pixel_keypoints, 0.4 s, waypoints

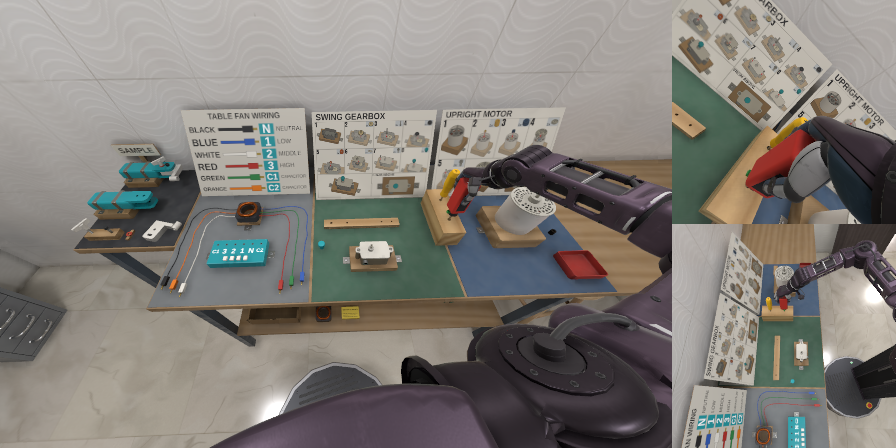R 353 -82 636, -1 61 79, -3 -79 61, 36, tips 13 13 105, 17 61 105, 2 63 105, -11 61 102, -23 57 92. Base. Head -17 52. Camera 1450, 0 -61 -79

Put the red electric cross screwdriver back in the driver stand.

R646403499628468495620443503t500496500i500503500m500503500r500503500l500503500 B500500500
